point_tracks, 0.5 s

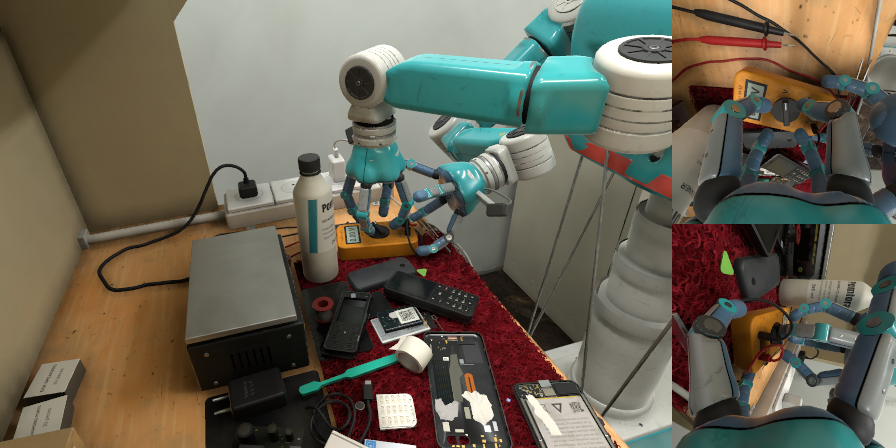R 105 -12 671, -89 46 -1, -45 -87 20, 126, tips 0 -58 123, 98 0 106, 0 96 108, -63 0 123. L 63 -8 672, 7 85 52, 44 -50 75, 40, tips 0 27 123, 27 0 123, 0 -27 123, -26 0 123. Camera 411, -7 -85 -52
0: (472.6, 179.3, 0.672)
1: (427.0, 257.2, 0.657)
2: (381.0, 174.9, 0.686)
3: (0.000, -0.058, 0.123)
4: (0.098, 0.000, 0.106)
5: (0.000, 0.096, 0.108)
6: (-0.063, 0.000, 0.123)
10: (374.0, 144.1, 0.609)
11: (382.8, 208.5, 0.695)
12: (368.2, 227.6, 0.650)
13: (0.000, 0.027, 0.123)
14: (0.027, 0.000, 0.123)
15: (0.000, -0.027, 0.123)
16: (-0.026, 0.000, 0.123)

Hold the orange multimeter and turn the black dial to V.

0: (484.6, 169.5, 0.666)
1: (438.9, 247.9, 0.651)
2: (392.0, 165.3, 0.680)
5: (0.000, 0.099, 0.105)
6: (-0.064, 0.000, 0.123)
10: (373.7, 139.3, 0.605)
11: (382.7, 204.6, 0.690)
12: (367.8, 223.7, 0.645)
